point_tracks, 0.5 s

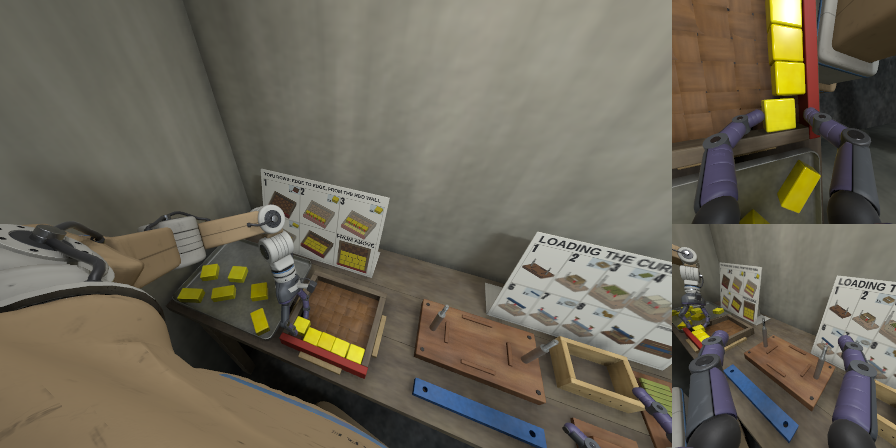R 419 290 373, -30 -57 76, 95 -21 22, 126, tips 0 -74 146, 0 74 147. L -101 274 686, 21 93 31, -37 37 -85, 46, tips 0 31 146, 0 -32 147. Base. Head 33 45. Camera 729, 0 -71 -71
0: (732.7, 536.6, 0.282)
1: (575.7, 433.7, 0.357)
2: (643.8, 396.9, 0.389)
3: (0.000, -0.074, 0.146)
4: (0.000, 0.074, 0.147)
10: (287.4, 284.8, 0.649)
11: (292.7, 330.2, 0.658)
12: (304.5, 313.4, 0.714)
13: (0.000, 0.031, 0.146)
14: (0.000, -0.032, 0.147)
base: (0.000, 0.000, 0.000)
head: (0.576, 0.784)

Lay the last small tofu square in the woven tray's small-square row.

0: (732.5, 536.6, 0.282)
1: (575.5, 433.6, 0.357)
2: (643.6, 396.8, 0.389)
10: (284.2, 290.2, 0.637)
11: (289.4, 336.3, 0.646)
12: (301.5, 319.0, 0.702)
14: (0.000, -0.031, 0.147)
